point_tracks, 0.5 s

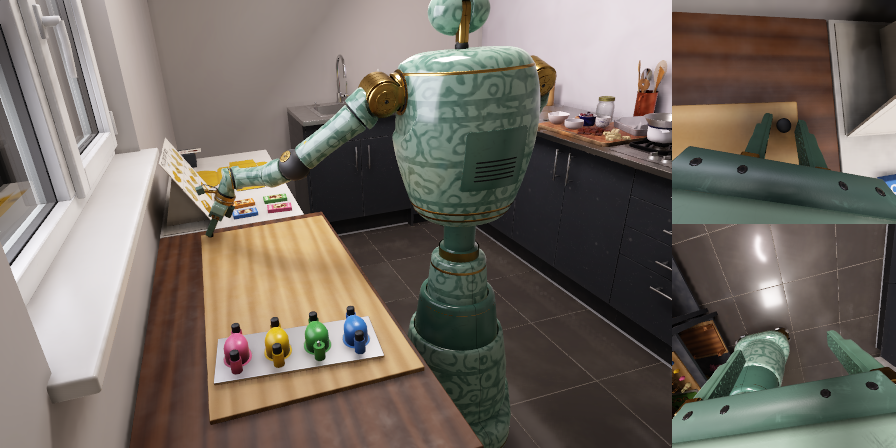R 540 -245 1926, 6 91 40, 96 -16 22, 110. L -435 22 1649, -44 83 35, -2 -40 91, 32. Base. Camera 695, -6 -91 -40
0: (469.7, 133.3, 1.877)
1: (453.6, 164.7, 1.912)
2: (482.5, 160.4, 1.940)
10: (221.9, 200.2, 1.606)
11: (211.3, 226.3, 1.672)
12: (208.0, 232.5, 1.625)
base: (0.000, 0.000, 0.000)

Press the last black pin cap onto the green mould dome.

10: (222.2, 200.9, 1.607)
11: (210.9, 228.3, 1.662)
12: (209.1, 231.6, 1.637)
